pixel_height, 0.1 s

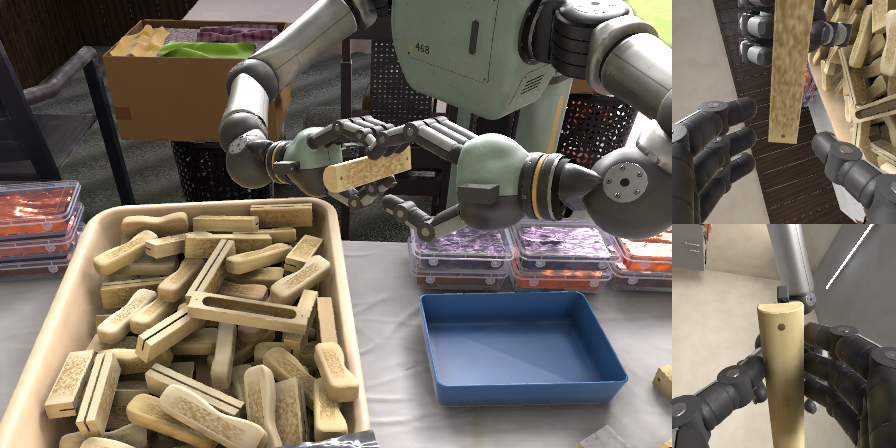R 55 363 645, 76 -31 -57, -8 -92 39, 24, tips 0 -21 144, 23 21 146, 0 20 146, -23 20 146. L 61 328 555, -79 26 56, 7 94 -34, 40, tips 0 30 145, 23 -28 147, 0 -28 147, -23 -28 146. Camera 640, 0 57 82, 100 0 0

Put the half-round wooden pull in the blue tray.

R381162277500500500485t500513495i500492497m500492498r500494498 L386175309500500500501t500500500i500500500m500500500r500500500
